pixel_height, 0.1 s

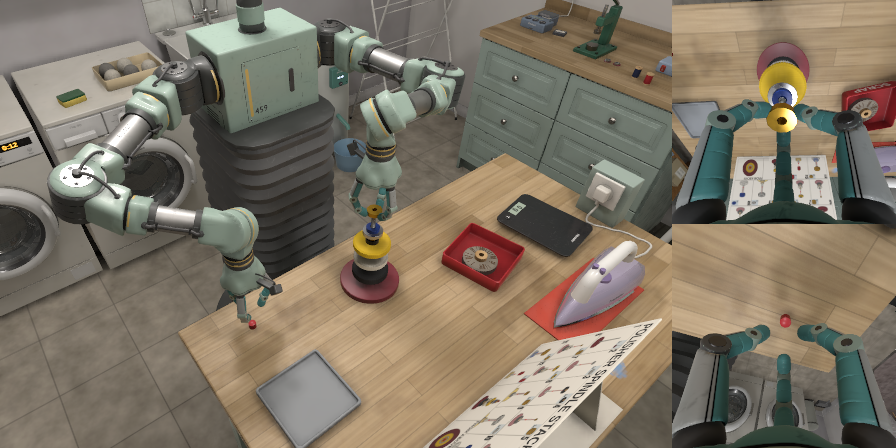R -197 866 666, 0 100 0, -89 0 -46, 37, tips 0 -27 147, 23 13 147, -23 13 147. L 87 701 803, 0 100 0, 42 0 91, 27, tips 0 21 145, 21 -12 146, -16 -10 146. Base. Camera 941, 0 68 73, 100 0 0

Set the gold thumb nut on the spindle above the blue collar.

R248305075500500500501t500500500i500500500m500500500 L375211234500500500485t501475486i465519475m535517473 B500500500
